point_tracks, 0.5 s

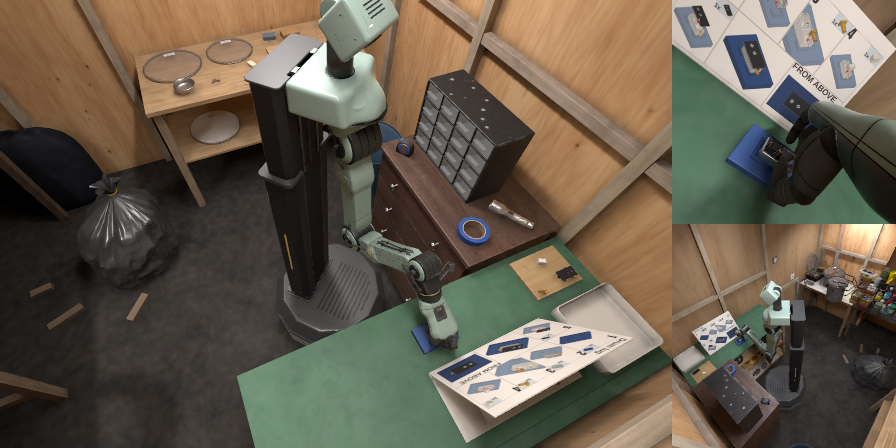R 309 335 1063, -1 59 81, 41 74 -53, 25, tips 22 26 128, 22 88 130, 8 52 88, -13 49 78. Base. Camera 1103, 1 -56 -83
0: (445.2, 317.1, 0.966)
1: (430.5, 324.6, 1.075)
2: (438.8, 337.9, 1.051)
3: (0.022, 0.026, 0.128)
4: (0.022, 0.088, 0.130)
5: (0.008, 0.052, 0.088)
6: (-0.013, 0.049, 0.078)
base: (0.000, 0.000, 0.000)

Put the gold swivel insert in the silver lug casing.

0: (444.9, 315.9, 0.948)
1: (430.0, 323.6, 1.057)
2: (438.3, 337.1, 1.033)
5: (0.008, 0.052, 0.089)
6: (-0.013, 0.048, 0.079)
